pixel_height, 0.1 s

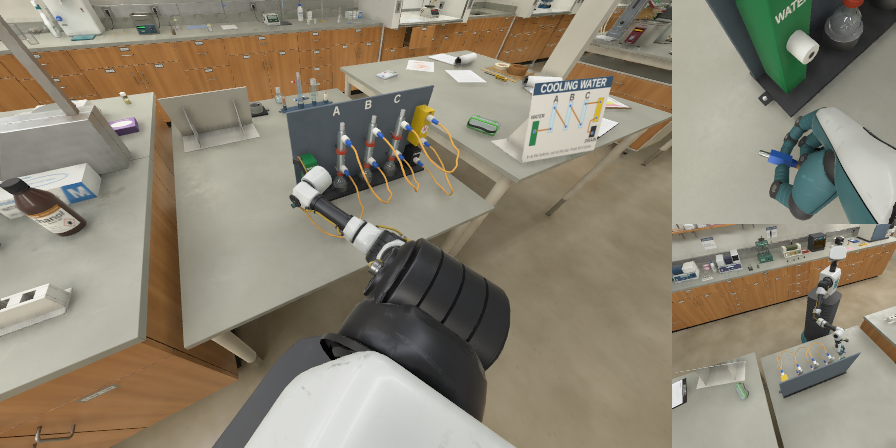R -143 622 614, -68 73 -7, 46 50 74, 3, tips 18 33 106, 20 59 109, 6 45 63, -10 43 56, -22 42 51. Base. Head -55 49. Camera 709, 1 76 65, 100 -2 0

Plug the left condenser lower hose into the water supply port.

R302202097489514502497t502509496i501490494m500500500r500499500l501499501 B500500500 E501500
